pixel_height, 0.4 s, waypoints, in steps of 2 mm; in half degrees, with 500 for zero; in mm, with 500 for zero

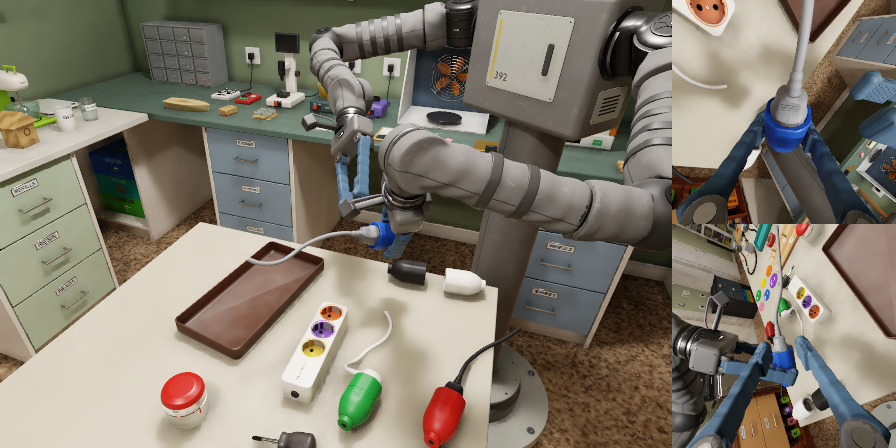R 36 379 709, 1 52 -85, -49 75 45, 34. L 106 443 666, -1 86 51, -15 -50 85, 42. Camera 1345, 0 53 85, 100 -1 0

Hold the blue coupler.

R353197483500500500500 L384233452502514507490
